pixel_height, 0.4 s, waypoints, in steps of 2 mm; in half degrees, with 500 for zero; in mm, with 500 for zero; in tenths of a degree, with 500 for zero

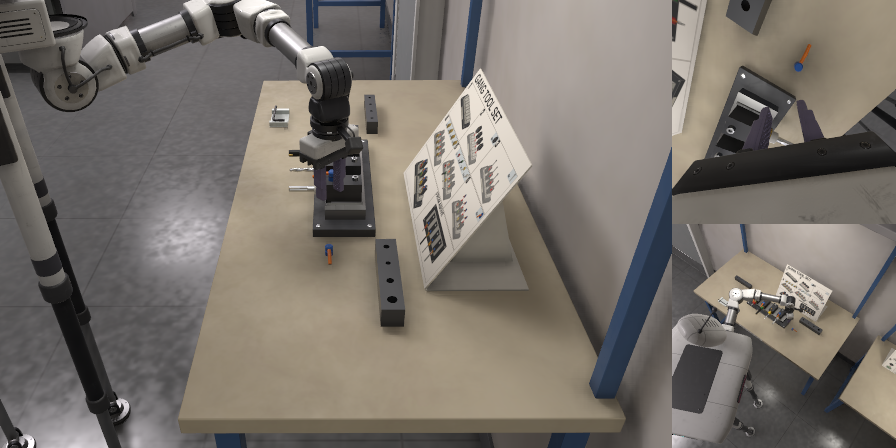R -14 627 1012, 0 100 0, -71 0 -70, 36. Base. Camera 1610, 0 57 82, 100 0 0

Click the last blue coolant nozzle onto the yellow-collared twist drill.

R328220468500559500500 B500500500
